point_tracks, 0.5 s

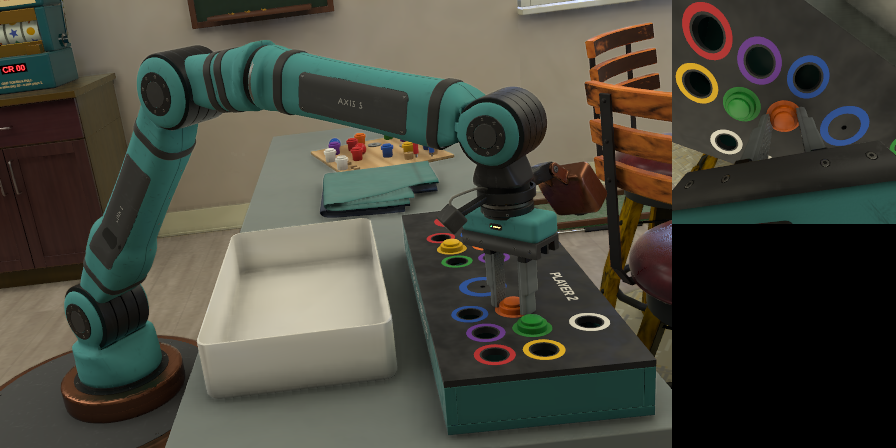R 225 97 923, 13 94 31, -65 -15 74, 34. Base. Camera 1238, -12 -94 -32
0: (506.3, 209.5, 0.886)
1: (529.8, 304.0, 0.903)
2: (494.7, 294.3, 0.943)
base: (0.000, 0.000, 0.000)

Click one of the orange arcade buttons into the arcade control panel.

0: (508.0, 206.0, 0.885)
1: (533.3, 302.0, 0.899)
2: (491.0, 289.6, 0.947)
